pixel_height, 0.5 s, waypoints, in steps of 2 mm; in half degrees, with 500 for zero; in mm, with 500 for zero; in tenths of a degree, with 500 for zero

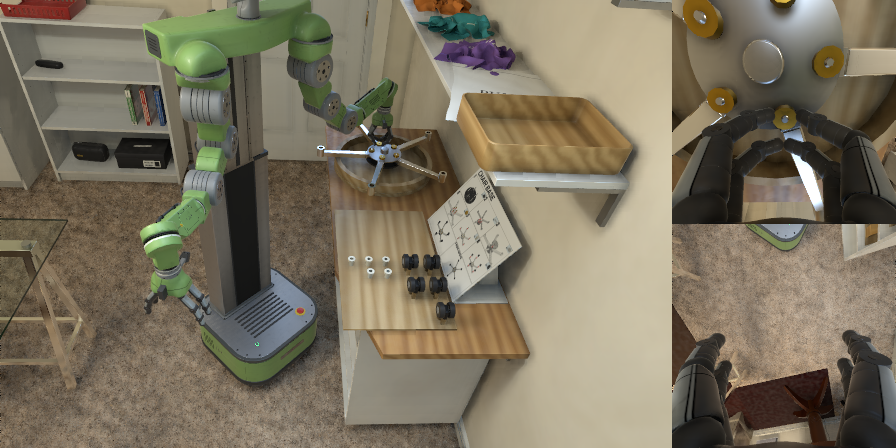R -342 1002 785, 0 100 0, 98 0 -20, 126, tips 18 -74 147, 18 74 147, -18 74 147, -18 -74 147. L 274 1106 1870, 0 100 -1, -100 0 -1, 20, tips 19 19 144, 18 -17 144, -18 -8 140, -18 8 140. Base. Camera 1978, 5 65 76, 100 -7 0

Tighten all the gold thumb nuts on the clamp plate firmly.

R177309488500500500500 L378140436500500500521t500509504i500487504m500483507r500517507 B500500500
